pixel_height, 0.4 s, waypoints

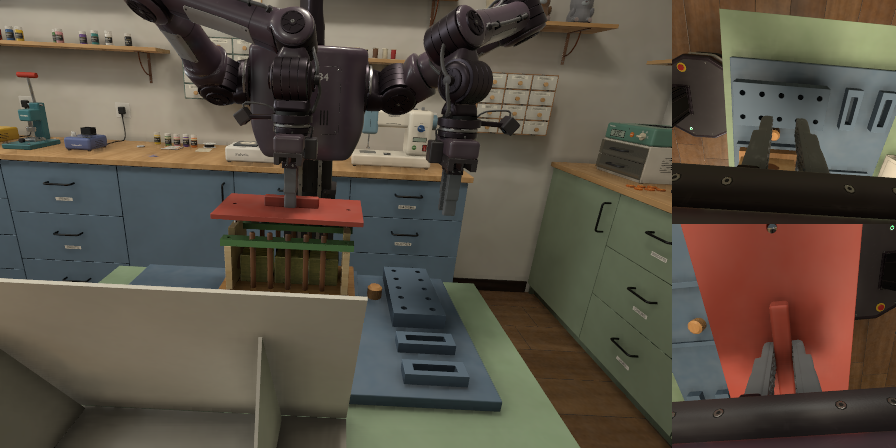R -73 203 707, 0 100 0, 2 0 100, 16. L 206 195 680, 0 100 0, -2 0 -100, 22. Base. Camera 409, 2 33 94, 100 -5 0

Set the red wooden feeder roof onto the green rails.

R290203196499500499485 L446205214 B500500500
